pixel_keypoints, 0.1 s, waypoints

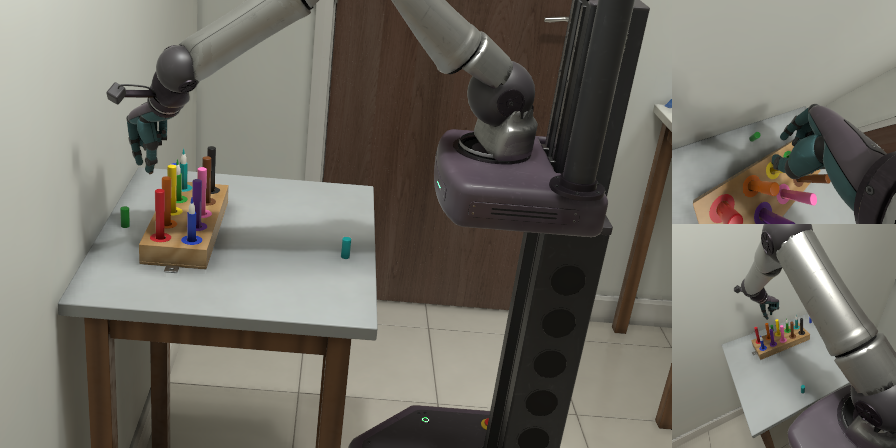R -353 -114 1651, -8 90 44, -58 -40 71, 15, tips 15 25 124, 15 68 126, 6 43 74, -10 40 66, -21 39 59. Base. Camera 790, 8 -90 -44

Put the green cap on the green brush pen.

R291345525298441524289430525t500500500i500500500m500500500r500500499l500501499 B500500500
